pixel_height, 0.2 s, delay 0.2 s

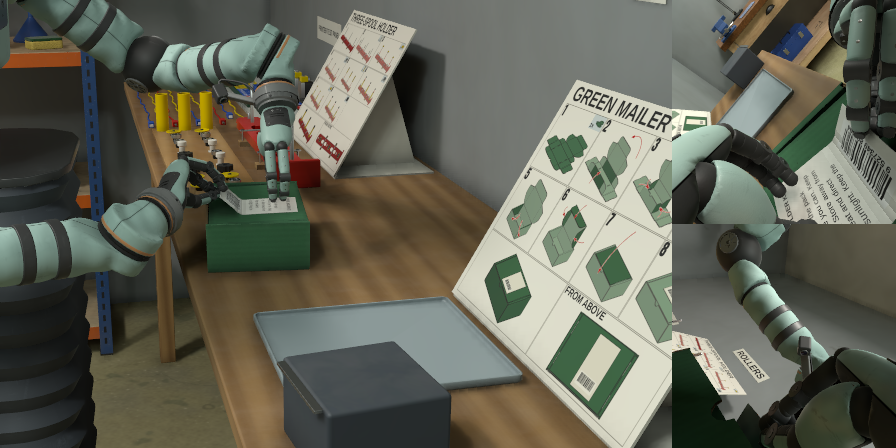R -165 354 1346, 64 34 69, -13 -84 53, 0, tips 12 33 105, 18 39 104, 3 39 105. L -84 357 1357, 1 100 -4, -20 4 98, 30, tips 13 -19 104, 18 -60 106, 4 -61 105. Base. Camera 446, 0 29 96, 100 0 0

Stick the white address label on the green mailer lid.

R215188093499500505500t502505499i499497499m500498499 L253194082500500500501t500501500i500500500m500500500 B500500500
